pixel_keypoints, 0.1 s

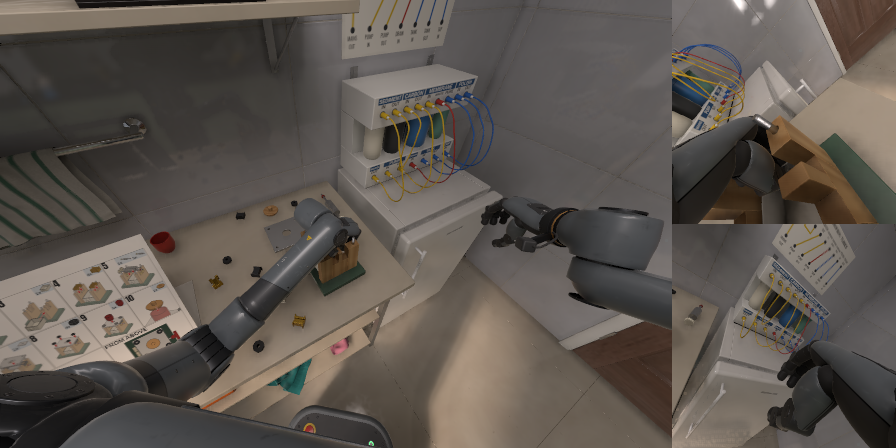R 364 16 537, 1 47 88, 1 -88 47, 38, tips 17 19 123, 26 74 125, 6 74 124, -15 74 121. L 31 71 740, -6 61 79, -85 39 -36, 0, tips 16 -40 123, 24 -52 125, 6 -53 124, -14 -43 56. Base. Camera 650, 0 -68 -73

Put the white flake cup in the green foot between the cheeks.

R693465500661528497652490503t500500501i500500500m500499500r500500500 L514498503506535502511531502t509460476i498527486m500517490r500500500 B500500500
